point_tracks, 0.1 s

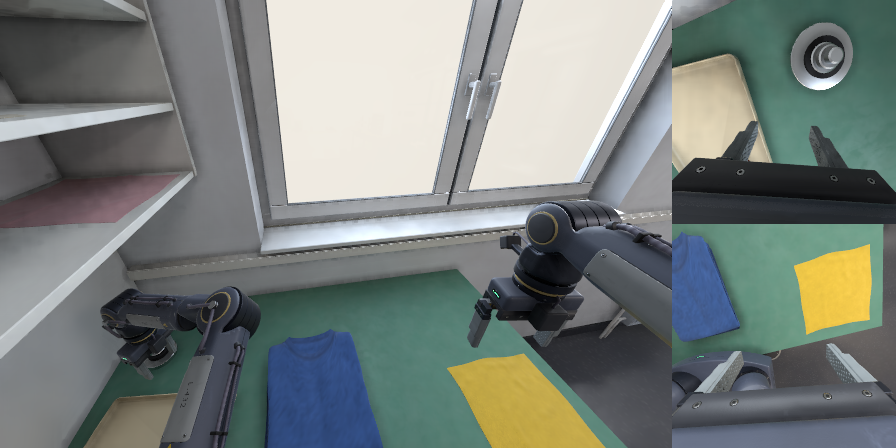R 301 199 416, 0 87 49, 100 -1 1, 110. L -503 393 682, 0 87 50, 25 -48 84, 68. Base. Camera 769, 0 -87 -49
0: (535.5, 285.8, 0.357)
1: (470.3, 337.3, 0.415)
2: (544.2, 336.5, 0.417)
10: (142.5, 333.8, 0.622)
11: (172.0, 346.3, 0.719)
12: (145.4, 376.0, 0.645)
base: (0.000, 0.000, 0.000)

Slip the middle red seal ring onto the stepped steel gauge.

0: (535.7, 285.9, 0.357)
1: (470.2, 337.2, 0.415)
2: (544.1, 336.5, 0.417)
10: (149.6, 349.2, 0.596)
11: (179.1, 360.5, 0.692)
12: (152.1, 393.0, 0.618)
